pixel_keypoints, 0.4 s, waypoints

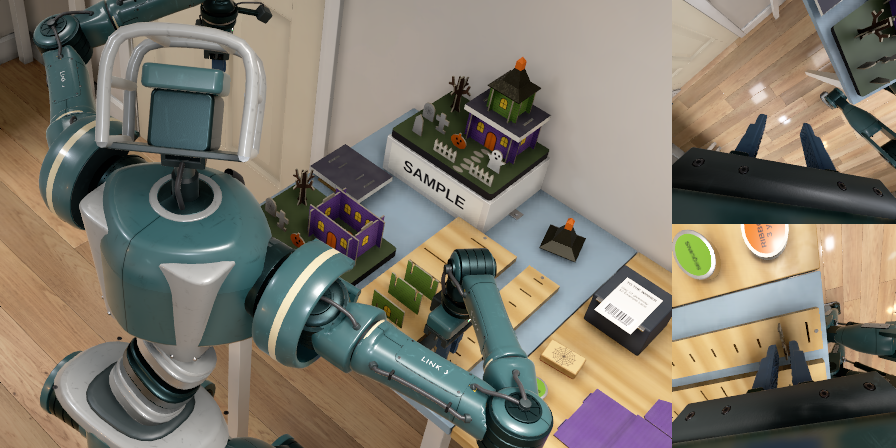R 189 214 1605, -10 70 71, -69 46 -55, 16. L -229 -294 1845, -9 71 70, -1 70 -71, 48. Base. Camera 1320, 9 -70 -71

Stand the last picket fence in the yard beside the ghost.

R620633513614690512600707512 L383197500 B500500500
